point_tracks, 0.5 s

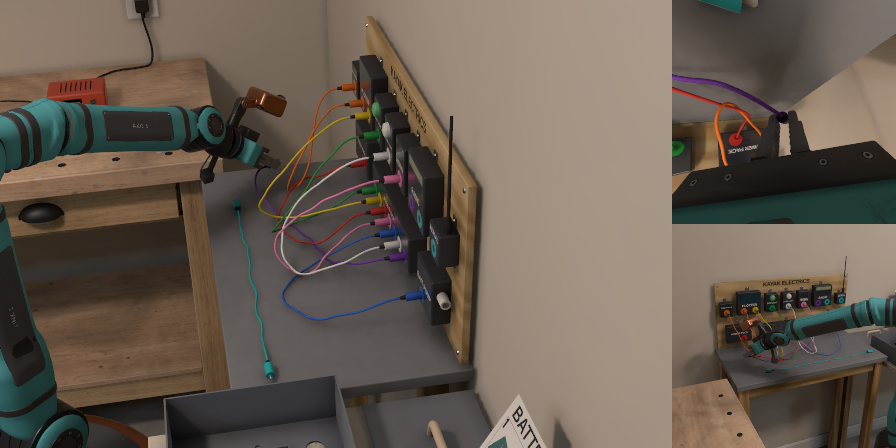R -142 -134 2182, 58 24 78, -70 -36 62, 14. Camera 1088, -3 -85 -52
0: (232.4, 143.9, 2.089)
1: (274.2, 163.2, 2.172)
2: (263.9, 158.2, 2.193)

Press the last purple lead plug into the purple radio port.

0: (185.2, 169.6, 1.973)
1: (228.8, 195.1, 2.053)
2: (223.3, 191.3, 2.067)
